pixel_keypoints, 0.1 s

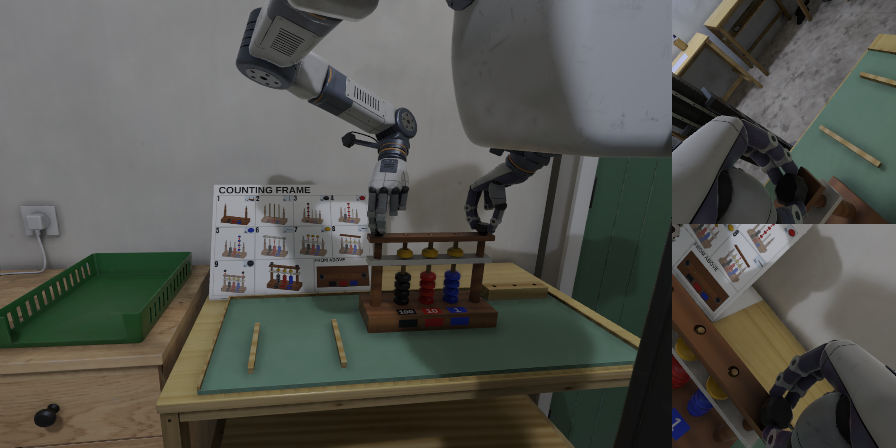R 316 1 776, -2 97 24, -44 -22 87, 22, tips 15 27 124, 24 65 125, 6 64 125, -10 43 56, -22 42 51. L 89 3 749, -1 97 25, 24 -24 94, 22, tips 15 -27 124, 24 -64 125, 5 -65 125, -10 -43 56, -22 -42 51. Base. Camera 411, 2 -97 -25

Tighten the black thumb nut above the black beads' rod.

R652414499648501507642496494t503517495i498492498m500492497r500500500l500500500 L545412500545498487539501512t499484496i499509497m501507497r500500500l500500499 B500500500
